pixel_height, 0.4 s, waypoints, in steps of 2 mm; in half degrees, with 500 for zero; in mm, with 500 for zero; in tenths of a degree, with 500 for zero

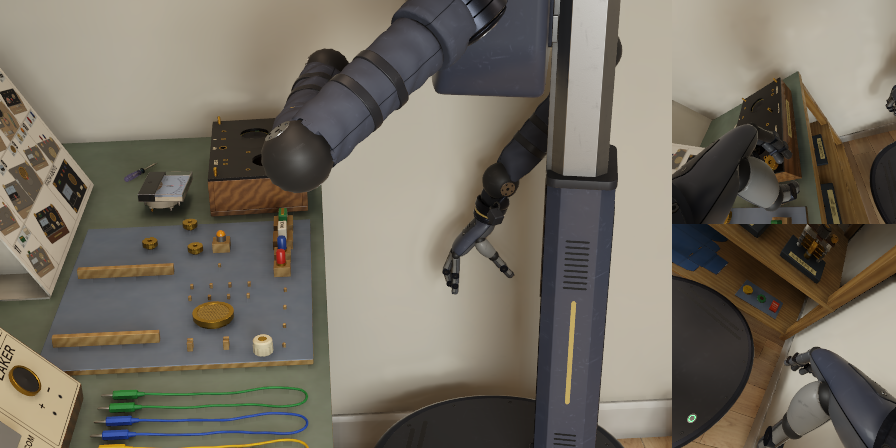R 259 1125 2025, 33 94 -4, -93 33 12, 96, tips 15 -12 123, 21 106 124, 4 106 125, -13 107 122, -28 104 102. L -59 743 1769, 0 100 0, 38 0 -93, 32, tips 15 -24 125, 24 -70 125, 6 -72 126, -10 -40 66, -21 -39 59. Base. Camera 1658, -2 44 90, 100 4 0

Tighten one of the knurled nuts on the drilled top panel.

R480279267500500500500t500500500i500500500r500500500 L302167457500500499498t499500500i500501500m500504499r500499499l500500500 B500500500
